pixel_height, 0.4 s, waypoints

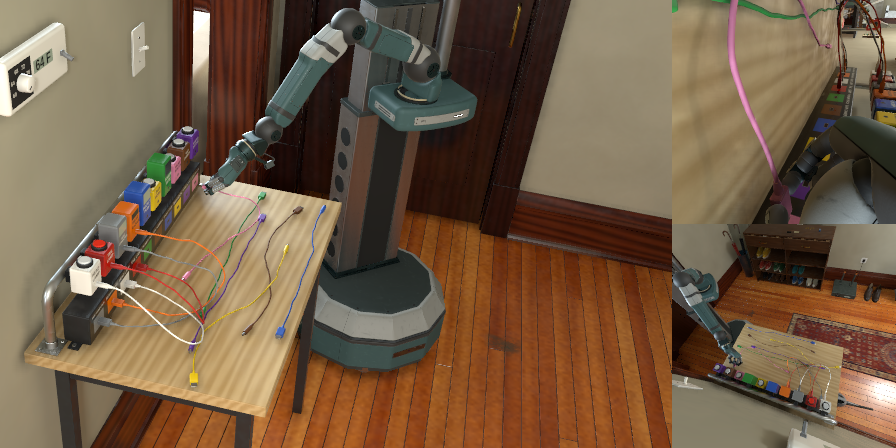R -228 1189 1921, -73 67 12, -15 2 -99, 5, tips 18 32 107, 18 60 108, 7 45 63. Base. Camera 1216, 6 55 83, 99 -11 0

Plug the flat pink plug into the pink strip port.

R203186028498501500495t500505497i501494497m500500500 B500500500
